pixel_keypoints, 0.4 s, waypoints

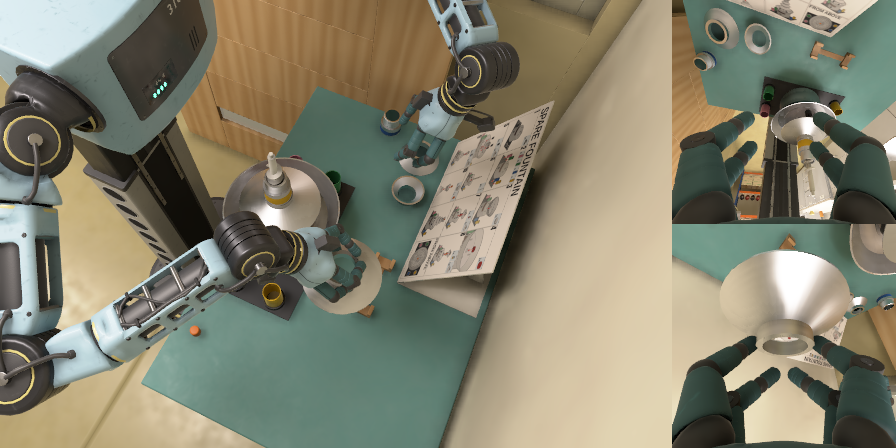R 21 63 826, 61 16 78, -27 -88 39, 51, tips 19 -33 131, 19 35 131, -19 12 126, -19 -12 127. L 135 -149 927, -36 32 88, -17 90 -40, 60, tips 19 38 131, 19 -38 131, -19 -38 131, -19 38 131. Base. Camera 1143, 1 -41 -91

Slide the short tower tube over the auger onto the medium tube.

R441481449498496476474459464t500515497i500476495m500500500r500500500 L618304608579372601587326594t500499500i500502500m500502500r500499500 B500500500
